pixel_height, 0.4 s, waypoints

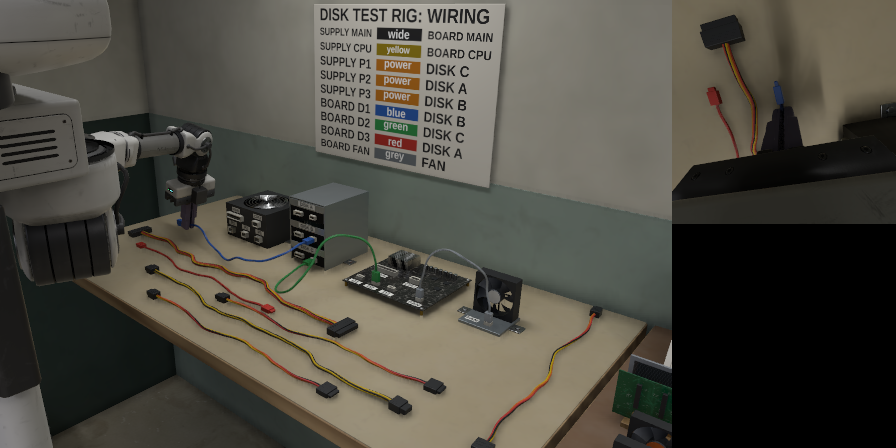R -365 506 1398, -18 97 17, 66 0 75, 4. Base. Camera 549, 0 34 94, 100 0 0

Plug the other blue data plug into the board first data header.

R188232016501497501496
